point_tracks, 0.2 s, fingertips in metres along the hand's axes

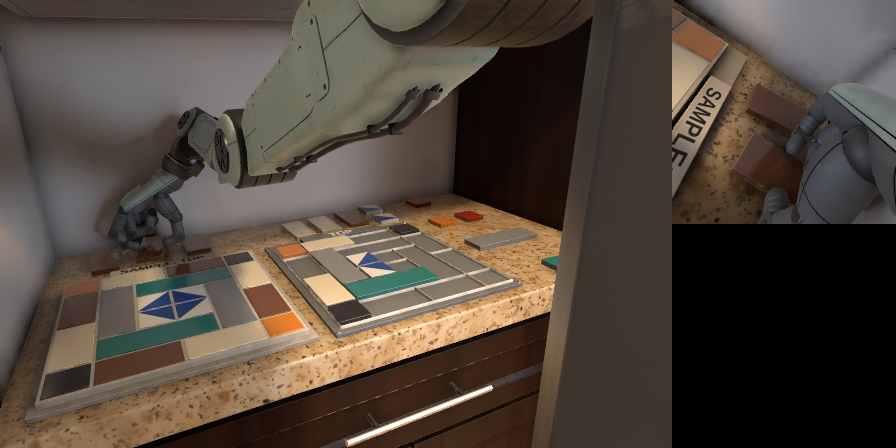R -375 51 903, 3 95 33, -97 11 -23, 25, tips 23 25 129, 23 86 131, 8 52 82, -14 49 73. Base. Camera 341, -3 -95 -32
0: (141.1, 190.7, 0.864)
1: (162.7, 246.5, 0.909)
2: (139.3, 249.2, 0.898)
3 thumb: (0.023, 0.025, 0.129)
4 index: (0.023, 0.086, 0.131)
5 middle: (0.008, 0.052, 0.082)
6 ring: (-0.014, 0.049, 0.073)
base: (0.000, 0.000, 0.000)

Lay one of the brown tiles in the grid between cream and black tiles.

0: (149.7, 182.2, 0.861)
1: (166.6, 239.3, 0.903)
2: (151.0, 240.6, 0.897)
3 thumb: (0.022, 0.032, 0.127)
4 index: (0.024, 0.077, 0.128)
5 middle: (0.008, 0.053, 0.080)
6 ring: (-0.014, 0.050, 0.071)
